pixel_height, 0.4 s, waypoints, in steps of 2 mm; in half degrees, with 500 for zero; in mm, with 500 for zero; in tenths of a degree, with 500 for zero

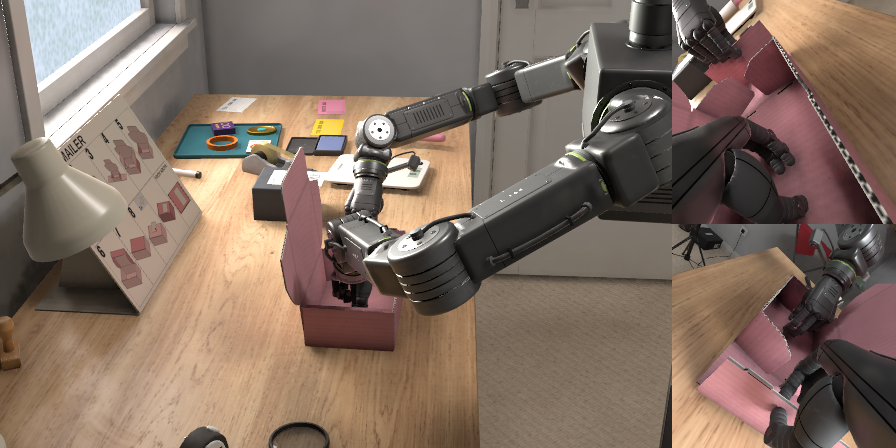R 47 787 1594, -2 100 -7, -22 -8 -97, 0, tips 14 26 91, 17 37 89, 6 37 56, -8 33 50, -18 33 45. L 22 822 1387, 0 99 -11, 3 -11 -99, 29, tips 12 -19 104, 20 -60 105, 5 -60 105, -8 -34 56, -18 -33 50. Base. Camera 1590, -1 43 90, 100 2 0

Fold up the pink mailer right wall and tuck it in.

R369237406503500499501t501510494i502490492m500500498r500501498l500500498 L360323376497500499508t500500500i503484501m500499501r500500499l500500500 B500500500
